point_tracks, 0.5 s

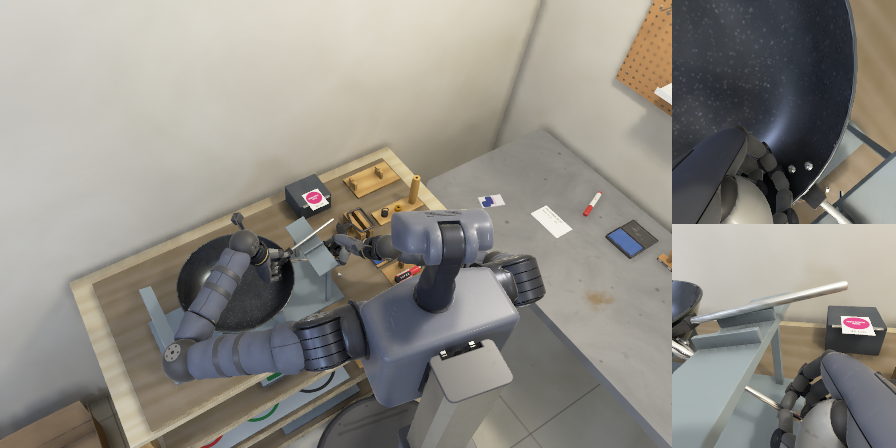R -31 112 1666, -62 65 43, -46 -75 47, 0, tips 18 41 105, 19 55 107, 7 45 63, -11 43 56, -22 42 51. L -135 106 1568, 76 0 65, 49 -65 -58, 0, tips 18 -38 106, 20 -49 105, 7 -45 63, -10 -43 56, -22 -42 51. Base. Camera 1478, 2 -62 -78
0: (350.0, 234.7, 1.614)
1: (326.1, 263.0, 1.661)
2: (323.1, 257.8, 1.670)
3: (0.018, 0.041, 0.105)
4: (0.019, 0.055, 0.107)
5: (0.007, 0.045, 0.063)
6: (-0.011, 0.043, 0.056)
7: (-0.022, 0.042, 0.051)
10: (250.3, 262.6, 1.491)
11: (288.6, 258.4, 1.563)
12: (285.4, 262.7, 1.574)
13: (0.018, -0.038, 0.106)
14: (0.020, -0.049, 0.105)
15: (0.007, -0.045, 0.063)
16: (-0.010, -0.043, 0.056)
17: (-0.022, -0.042, 0.051)
base: (0.000, 0.000, 0.000)

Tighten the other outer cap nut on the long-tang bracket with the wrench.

0: (340.5, 223.7, 1.647)
1: (328.2, 262.2, 1.654)
2: (324.0, 259.7, 1.668)
3: (0.022, 0.063, 0.090)
4: (0.028, 0.026, 0.073)
6: (-0.010, 0.043, 0.056)
10: (250.7, 262.8, 1.492)
11: (288.9, 258.6, 1.564)
12: (285.8, 263.0, 1.575)
13: (0.019, -0.046, 0.102)
14: (0.021, -0.046, 0.104)
17: (-0.022, -0.041, 0.052)
